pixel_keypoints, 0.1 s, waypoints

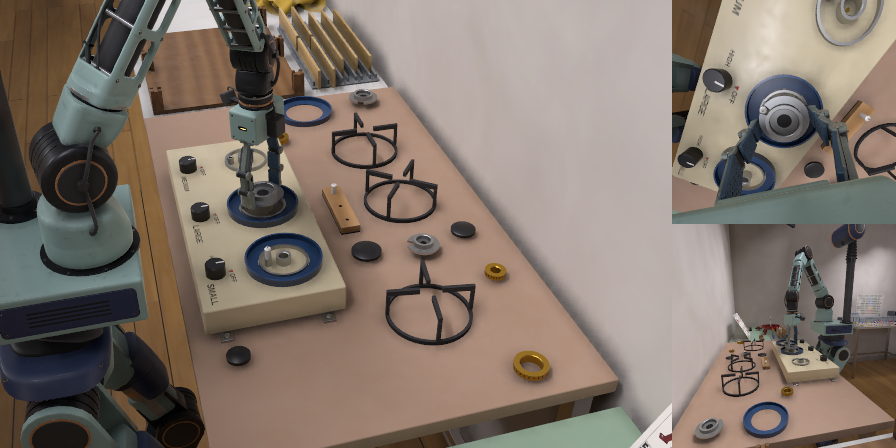R -144 -71 1563, 0 82 58, 48 -51 71, 80. Base. Camera 966, 0 -81 -59

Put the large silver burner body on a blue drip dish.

R423369504413466506438434501 B500500500
